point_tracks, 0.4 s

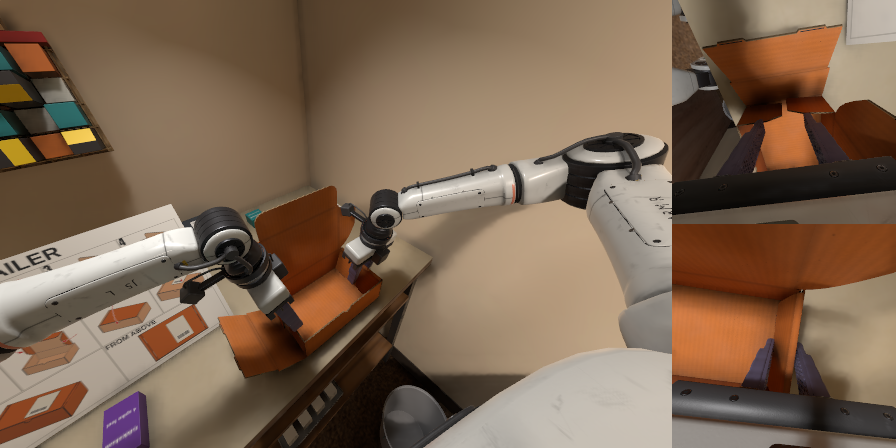R 60 143 628, -14 66 73, 76 -40 51, 32. L -107 189 485, 17 68 72, -65 -47 60, 64. Base. Camera 1349, 0 -79 -62
0: (367.1, 249.1, 0.540)
1: (349.8, 278.8, 0.615)
2: (363.0, 269.3, 0.641)
10: (263.8, 283.9, 0.399)
11: (276.3, 297.5, 0.510)
12: (296.3, 324.9, 0.460)
base: (0.000, 0.000, 0.000)

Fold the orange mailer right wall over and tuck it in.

0: (383.4, 268.6, 0.523)
1: (355.8, 277.2, 0.620)
2: (360.9, 273.5, 0.630)
10: (263.9, 286.4, 0.404)
11: (275.8, 299.9, 0.515)
12: (295.7, 327.3, 0.465)
